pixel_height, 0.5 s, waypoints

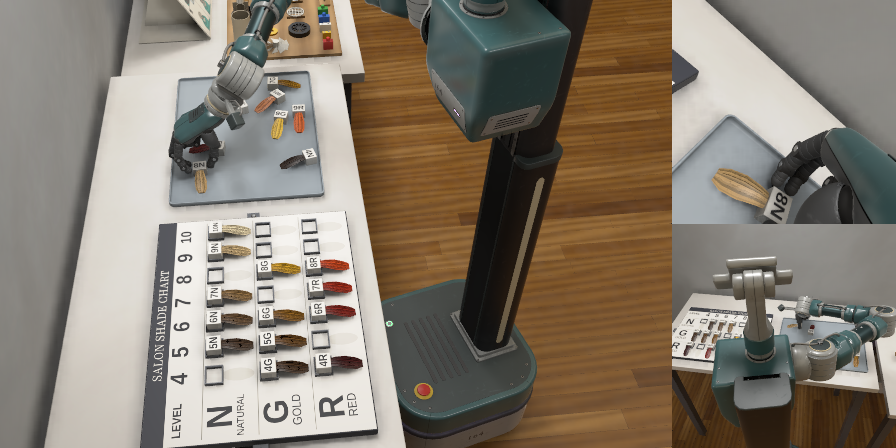R -284 1042 1151, 0 100 0, -99 0 -17, 29, tips 15 25 124, 24 69 125, 6 69 125, -10 40 66, -21 39 60. Base. Camera 1070, 0 73 69, 100 0 0

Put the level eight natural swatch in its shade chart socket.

R198163027500500500482t501507499i500495500m500496500r500500499l500500499 B500500500
